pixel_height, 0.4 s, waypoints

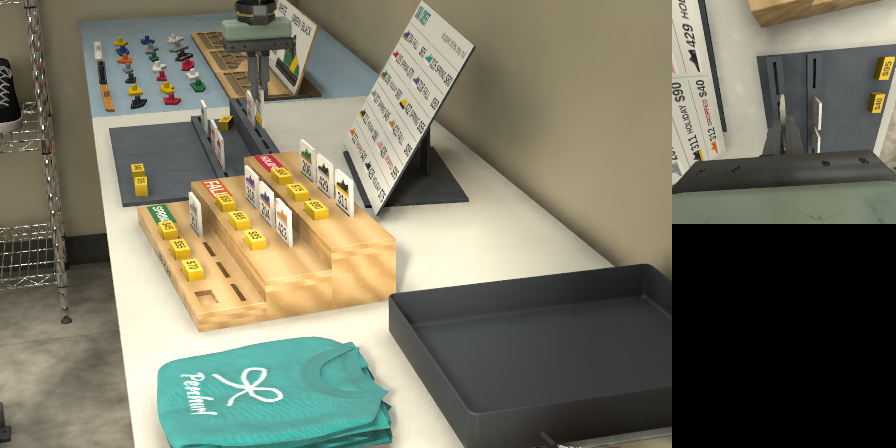R -140 458 1865, 0 100 0, -97 0 -24, 4. Base. Camera 612, -1 35 94, 100 2 0

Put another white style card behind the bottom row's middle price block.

R241096179500497500496 B500500500
